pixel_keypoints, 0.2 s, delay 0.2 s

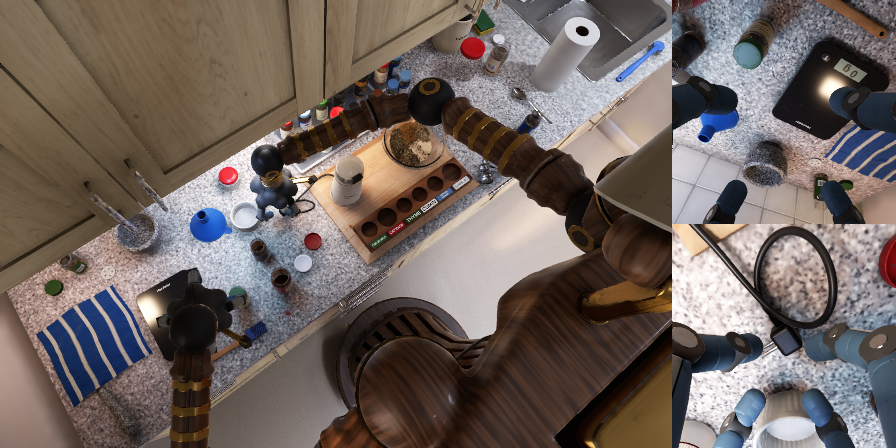R -177 -60 1361, -3 33 94, -58 76 -29, 54, tips 0 -37 179, 37 0 179, 0 37 178, -37 0 179. L -310 196 1049, -23 6 97, 23 97 0, 107, tips 0 63 180, 64 0 180, 0 -63 179, -64 0 180. Base. Camera 1333, 3 -34 -94

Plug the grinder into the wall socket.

R437445500450454501433485499t500500500i500500500m500500500r500500500 L364634500378689500358557500t500547500i573500485m500454500r426500484 B500500500
